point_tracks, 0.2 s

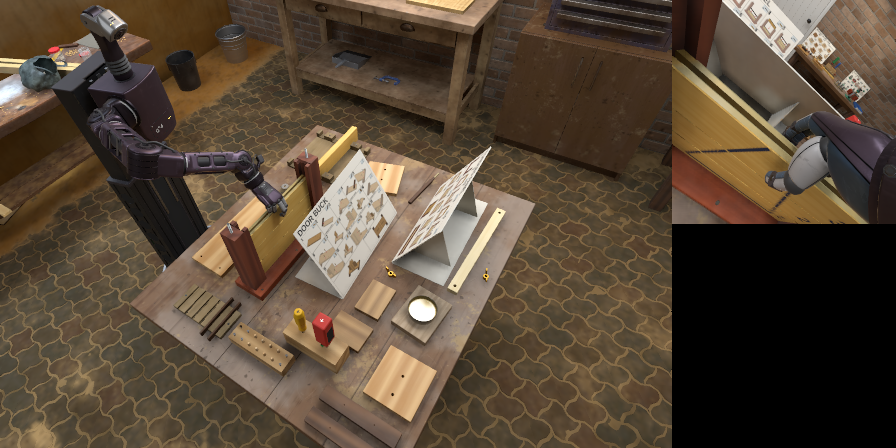R -193 -47 1387, 7 63 77, 83 39 -39, 34, tips 13 16 104, 19 62 105, 6 62 105, -8 34 50, -16 30 49. Base. Camera 1232, -8 -64 -77
0: (268.9, 182.8, 1.294)
1: (269.6, 205.6, 1.398)
2: (282.4, 211.8, 1.377)
3: (0.013, 0.016, 0.104)
4: (0.019, 0.062, 0.105)
5: (0.006, 0.062, 0.105)
6: (-0.008, 0.034, 0.050)
7: (-0.016, 0.030, 0.049)
base: (0.000, 0.000, 0.000)

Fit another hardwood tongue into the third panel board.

0: (268.9, 182.7, 1.294)
1: (269.2, 205.4, 1.398)
2: (282.8, 211.9, 1.376)
3: (0.013, 0.014, 0.104)
4: (0.020, 0.064, 0.105)
5: (0.006, 0.065, 0.105)
6: (-0.008, 0.033, 0.054)
7: (-0.018, 0.032, 0.050)
